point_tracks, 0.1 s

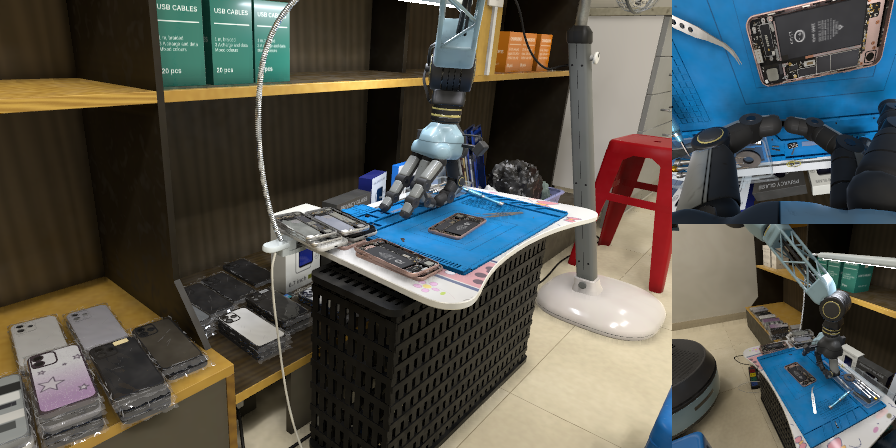R 209 -40 1068, -7 95 31, -78 15 -61, 2, tips 0 -15 158, 30 121 160, 0 10 160, -30 117 164. Camera 338, 3 -94 -34
0: (440.5, 148.2, 1.030)
1: (436.4, 203.6, 1.074)
2: (429.7, 204.9, 1.061)
3: (0.000, -0.015, 0.158)
4: (0.030, 0.121, 0.160)
5: (0.000, 0.010, 0.160)
6: (-0.030, 0.117, 0.164)

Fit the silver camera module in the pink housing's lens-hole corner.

0: (440.8, 141.5, 1.026)
1: (436.5, 197.3, 1.070)
2: (430.3, 198.4, 1.058)
3: (0.000, -0.014, 0.157)
4: (0.030, 0.120, 0.162)
5: (0.000, 0.009, 0.160)
6: (-0.030, 0.122, 0.159)
